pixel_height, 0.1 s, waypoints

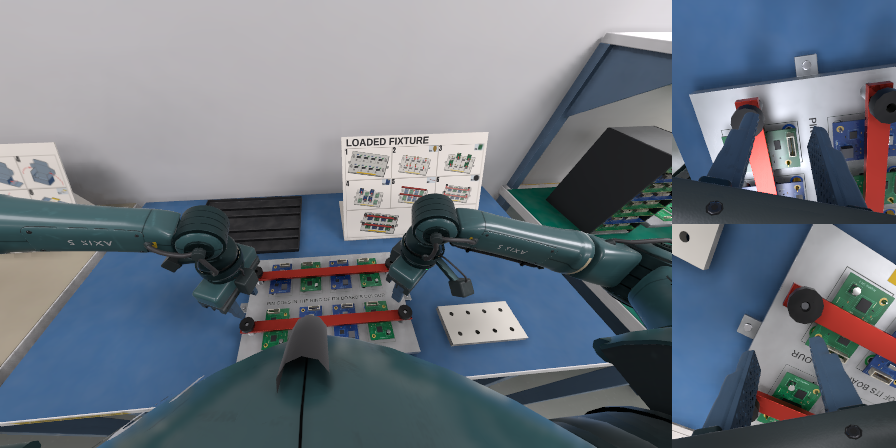R 147 444 239, 0 100 0, -70 0 -71, 41. L -188 443 210, -1 100 -1, 29 1 96, 41. Base. Camera 538, 0 72 70, 100 0 0

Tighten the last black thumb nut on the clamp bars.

R400276096500408500500 L246289097501407500500 B500500500
